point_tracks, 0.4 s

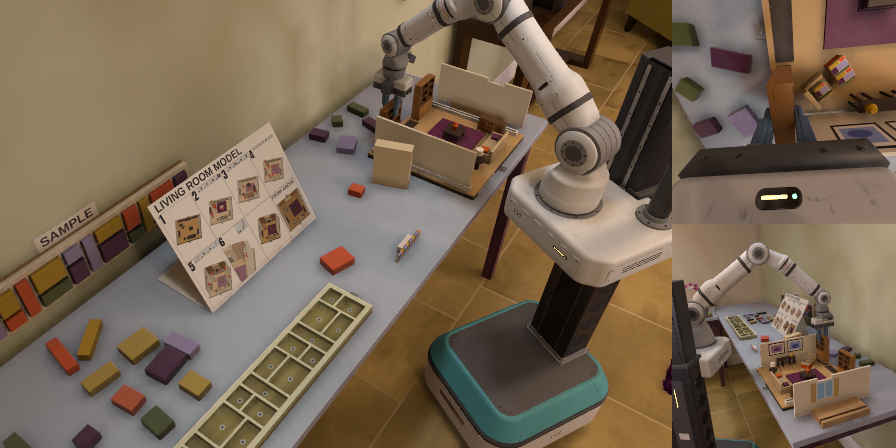R 171 -355 1833, -1 74 68, 82 39 -41, 26. Base. Camera 1102, 1 -73 -68
0: (392.6, 74.5, 1.752)
1: (383.3, 107.1, 1.842)
2: (395.9, 111.7, 1.823)
base: (0.000, 0.000, 0.000)

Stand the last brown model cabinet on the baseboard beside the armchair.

0: (393.1, 77.1, 1.756)
1: (384.1, 109.7, 1.846)
2: (395.5, 114.0, 1.829)
